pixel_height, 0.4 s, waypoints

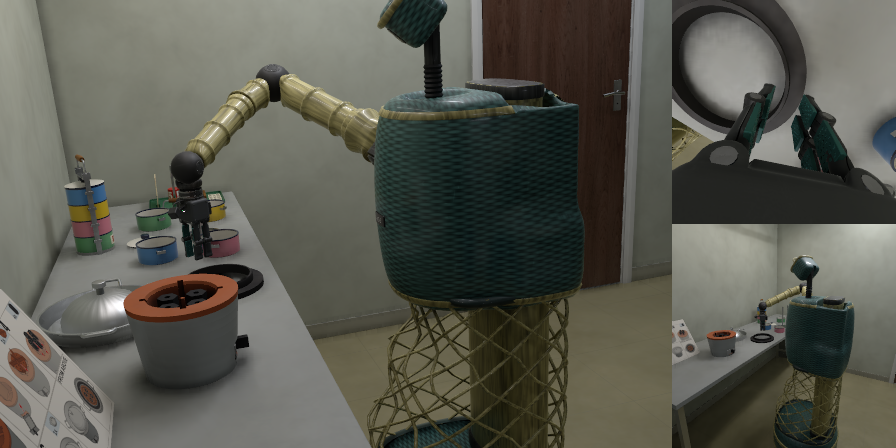R -420 550 1771, 0 100 0, -69 0 73, 34. Base. Camera 639, -2 27 96, 100 8 0

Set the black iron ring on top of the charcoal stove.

R200268033500500500500
